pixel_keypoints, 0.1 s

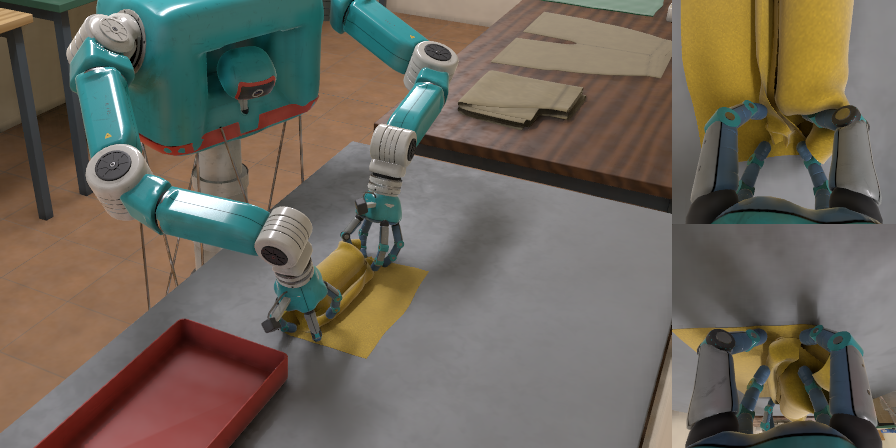R -42 157 1380, 16 65 75, -31 -69 66, 53, tips 0 -33 121, 31 0 122, 0 33 122, -33 0 123. L 61 65 1544, -20 96 18, -93 -13 -34, 51, tips 0 33 122, 33 0 123, 0 -31 122, -31 0 122. Base. Camera 849, 2 -86 -50

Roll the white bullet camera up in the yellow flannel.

R461578502479664505469622499t500508499i487500496m500487496r515500495 L545458500517550501546555498t500493499i488500496m500511498r510500498 B500500500
